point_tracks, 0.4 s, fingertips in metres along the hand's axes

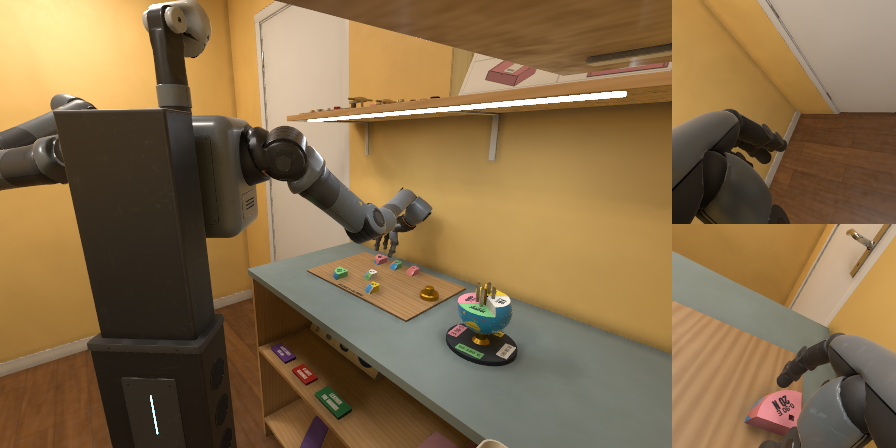R 194 105 1289, -18 96 23, -48 -29 83, 84, tips 17 21 124, 28 90 125, 6 153 101, -17 96 121. L -754 -180 1125, 2 97 25, -6 25 -97, 96, tips 17 13 122, 29 -106 123, 6 -107 125, -18 -107 121. Base. Camera 495, -1 -97 -25
0: (391.9, 220.5, 1.262)
1: (393.4, 255.1, 1.246)
2: (377.3, 245.6, 1.333)
3 thumb: (0.017, 0.021, 0.124)
4 index: (0.028, 0.090, 0.125)
5 middle: (0.006, 0.153, 0.101)
6 ring: (-0.017, 0.096, 0.121)
10: (105.2, 133.1, 1.095)
11: (99.4, 171.5, 1.068)
12: (123.6, 168.3, 1.181)
13 thumb: (0.017, 0.013, 0.122)
14 index: (0.029, -0.106, 0.123)
15 middle: (0.006, -0.107, 0.125)
16 ring: (-0.018, -0.107, 0.121)
base: (0.000, 0.000, 0.000)

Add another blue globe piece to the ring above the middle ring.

0: (387.6, 224.0, 1.290)
1: (389.1, 257.9, 1.274)
2: (373.6, 248.3, 1.361)
3 thumb: (0.017, 0.021, 0.123)
10: (105.2, 133.1, 1.095)
11: (99.4, 171.5, 1.069)
12: (123.6, 168.3, 1.181)
